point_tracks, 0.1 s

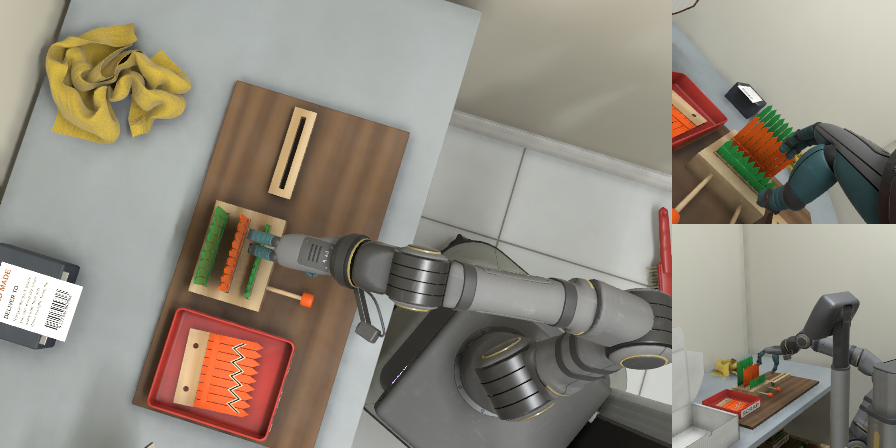R -73 37 1147, -36 -2 93, -89 -30 -35, 52, tips 12 7 104, 18 72 105, 3 72 105. Camera 1268, 0 -9 -100
0: (309.3, 257.0, 1.036)
1: (303.5, 259.6, 1.160)
2: (252.2, 243.1, 1.135)
3: (0.012, 0.007, 0.104)
4: (0.018, 0.072, 0.105)
5: (0.003, 0.072, 0.105)

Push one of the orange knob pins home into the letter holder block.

0: (311.6, 255.4, 1.041)
1: (308.6, 259.5, 1.167)
2: (254.4, 241.9, 1.141)
3: (0.013, 0.003, 0.104)
4: (0.018, 0.075, 0.105)
5: (0.003, 0.075, 0.105)
